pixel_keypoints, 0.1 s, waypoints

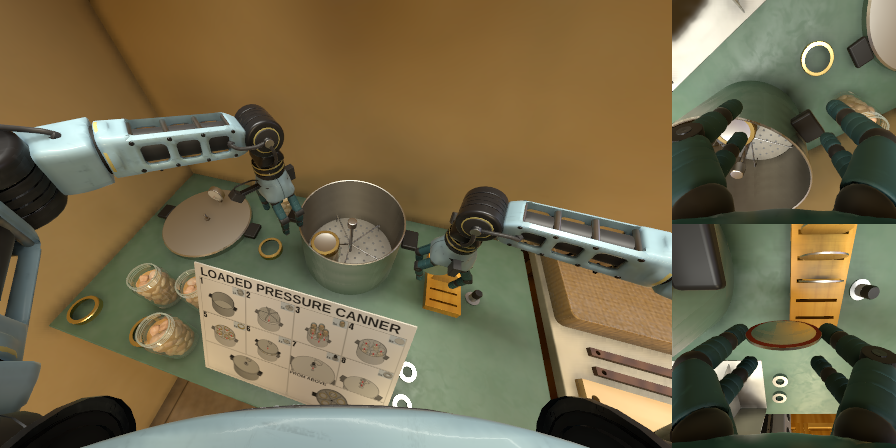R 236 115 573, 0 60 80, 96 23 -17, 65, tips 19 -40 131, 19 40 131, -19 36 131, -19 -36 131. L -129 -25 591, 1 60 80, -61 -63 48, 77, tips 19 47 131, 19 -47 131, -19 -46 131, -19 47 131. Base. Head 0 53. Camera 683, 0 -60 -80

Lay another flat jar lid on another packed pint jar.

R589487391557533408589545411t500503500i500496500m500500500r500500500 L436427500435464503458504498t500500500i500500500m500501500r500499500 B500500500 E495500
